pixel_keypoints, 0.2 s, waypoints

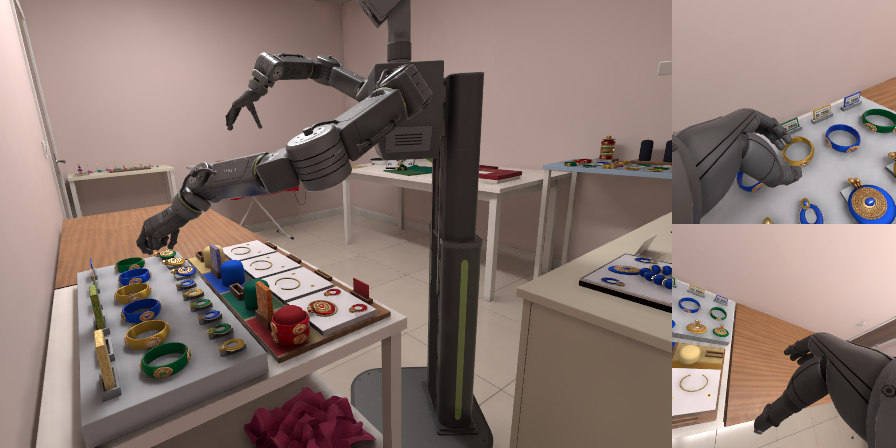R -297 -318 1217, 5 96 27, -100 4 3, 81, tips 13 -10 103, 18 89 104, 3 90 105, -11 90 102, -24 88 86. L -406 52 863, -26 77 58, 83 -13 54, 31, tips 13 -17 105, 20 -61 105, 5 -61 106, -8 -34 55, -18 -33 49. Base. Camera 378, -5 -96 -27

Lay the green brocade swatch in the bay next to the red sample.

R404295500 L297479421315543431284550424t500501500i500500500m501500500r500500499l500500500 B500500500
